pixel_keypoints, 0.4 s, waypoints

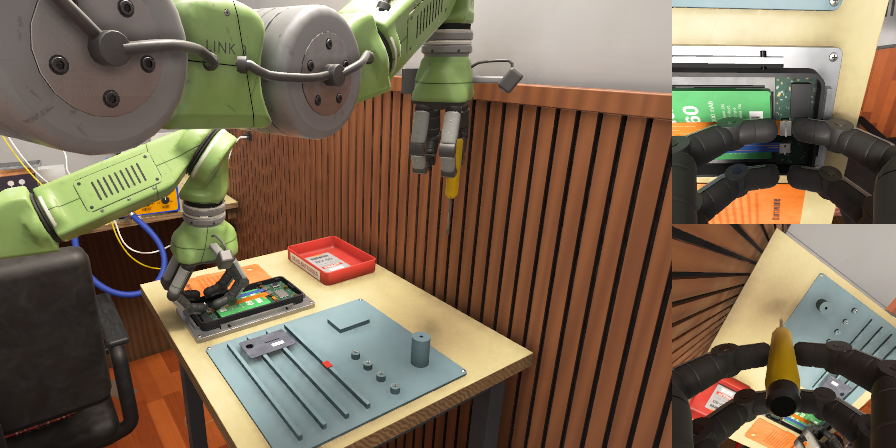R 134 -64 646, 0 94 33, -38 31 -87, 11, tips 19 -14 130, 18 13 131, -18 6 130, -18 -6 130. L -205 128 771, -10 91 41, -84 14 -52, 9, tips 19 13 131, 18 -12 131, -18 -11 129, -18 10 129. Base. Camera 1218, 0 -94 -34

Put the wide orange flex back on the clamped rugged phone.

R607285500602423493599428508t499508496i505486492m500489492r500511493 L368507495359613494379606497t500500500m500499501r500501501 B500500500
